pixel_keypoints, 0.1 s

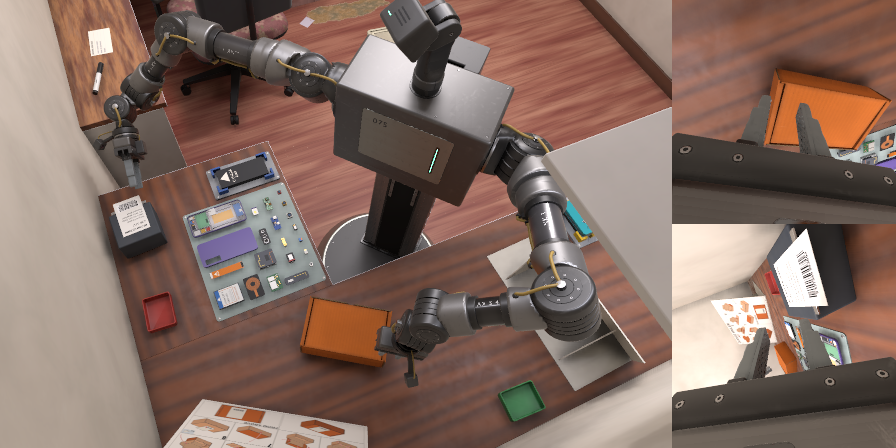R -558 -113 1412, 21 98 -3, -7 4 100, 36. L 129 305 1206, -17 43 89, -97 -23 -8, 30. Base. Camera 1352, 3 -46 -89

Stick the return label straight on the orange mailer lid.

R290375503295434502302439501 L568672500 B500500500
